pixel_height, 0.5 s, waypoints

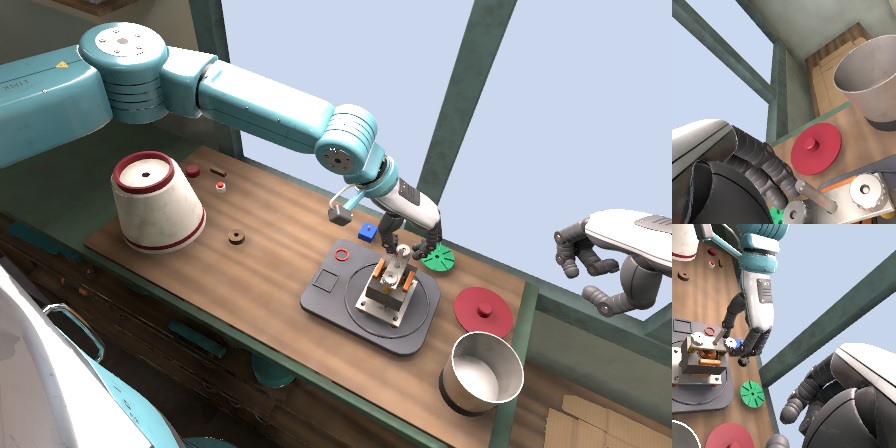R 292 361 228, 0 100 0, -30 0 95, 5, tips 18 33 106, 18 61 108, 6 43 74. L 145 506 381, 4 100 0, -100 4 8, 25, tips 15 -27 124, 24 -67 125, 6 -67 126. Base. Camera 657, 5 76 64, 100 -7 0

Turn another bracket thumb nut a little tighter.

R577286295500500500501t500500500i500499499m500500500 L404247151500500500490t500497500i500504500m500506500 B500500500
